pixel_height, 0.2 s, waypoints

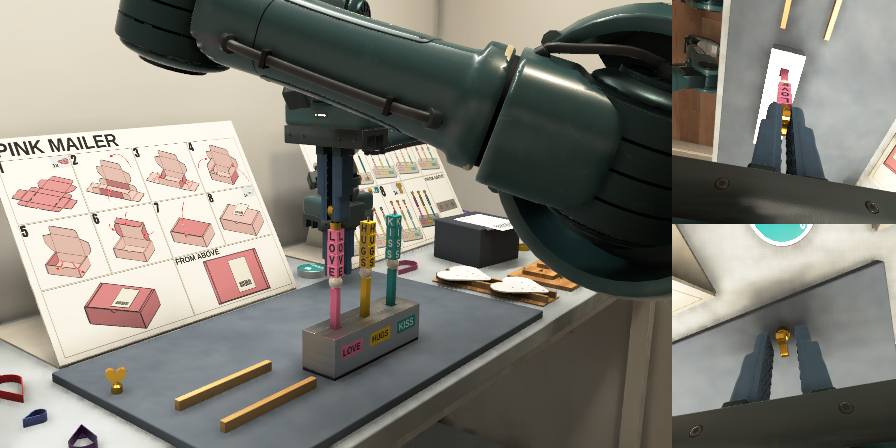R 6 332 1149, 0 100 0, 75 0 66, 21. L 0 167 813, 1 100 -1, -77 1 64, 6. Base. Camera 370, 0 22 98, 100 -1 0

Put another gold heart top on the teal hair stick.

R337267037500500499479 L334208203500500500519 B500500500
